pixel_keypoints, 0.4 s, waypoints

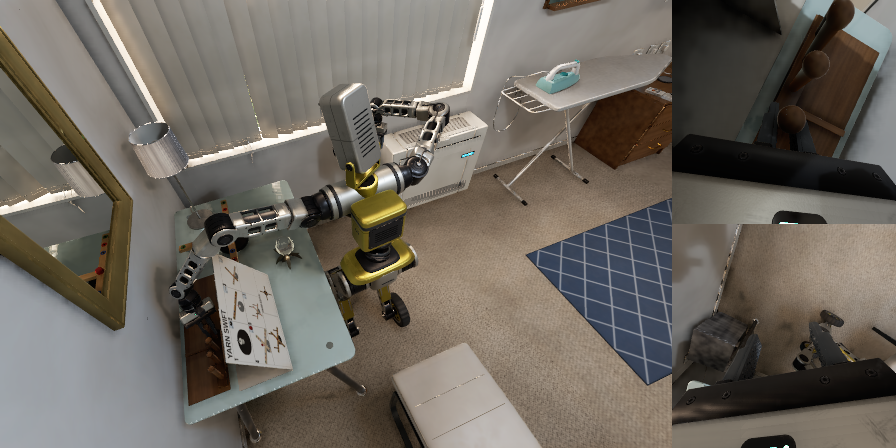R 192 -400 1624, 7 64 76, 89 31 -34, 64. L -455 396 1180, 35 86 38, -82 48 -33, 15. Base. Camera 1947, -7 -64 -76

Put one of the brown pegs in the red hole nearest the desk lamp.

R538349500 L349599484361642485366639479 B500500500
